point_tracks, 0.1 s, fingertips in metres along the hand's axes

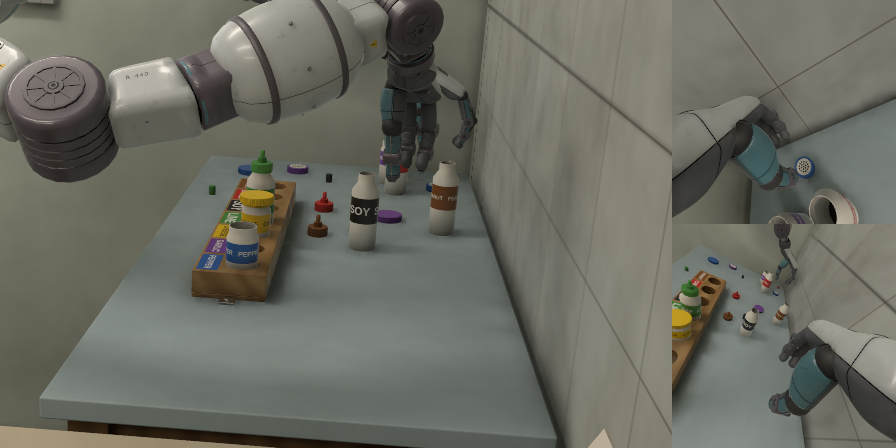R 99 -90 1472, -6 95 29, 41 -24 88, 64, tips 22 16 154, 34 100 155, 9 100 155. L 223 -184 2156, -5 95 29, -99 -2 -11, 55, tips 22 -20 154, 34 -95 155, 9 -96 155. Base. Camera 554, 7 -95 -29
0: (410.5, 78.8, 1.437)
1: (392.9, 166.6, 1.436)
2: (413.4, 155.8, 1.509)
3 thumb: (0.022, 0.016, 0.154)
4 index: (0.034, 0.100, 0.155)
5 middle: (0.009, 0.100, 0.155)
10: (444.7, 80.6, 2.121)
11: (422.5, 136.2, 2.152)
12: (457.3, 137.3, 2.161)
13 thumb: (0.022, -0.020, 0.154)
14 index: (0.034, -0.095, 0.155)
15 middle: (0.009, -0.096, 0.155)
base: (0.000, 0.000, 0.000)

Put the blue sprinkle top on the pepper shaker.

0: (410.6, 79.2, 1.437)
1: (392.7, 167.0, 1.435)
2: (413.3, 156.1, 1.509)
3 thumb: (0.022, 0.015, 0.154)
4 index: (0.034, 0.101, 0.155)
10: (443.0, 102.9, 2.136)
11: (421.3, 157.9, 2.168)
12: (455.7, 158.7, 2.176)
15 middle: (0.009, -0.095, 0.155)
